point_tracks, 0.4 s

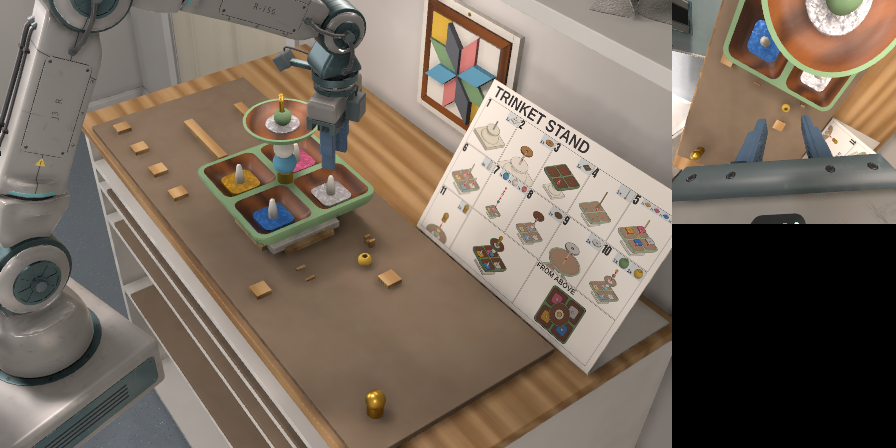R -2 -113 1304, 0 76 65, 38 -61 70, 41. Base. Camera 995, 0 -76 -65
0: (333.9, 86.2, 1.226)
1: (326.3, 162.3, 1.283)
2: (340.8, 141.4, 1.325)
base: (0.000, 0.000, 0.000)

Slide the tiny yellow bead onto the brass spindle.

0: (355.7, 151.0, 1.242)
1: (342.5, 221.5, 1.303)
2: (366.2, 202.9, 1.338)
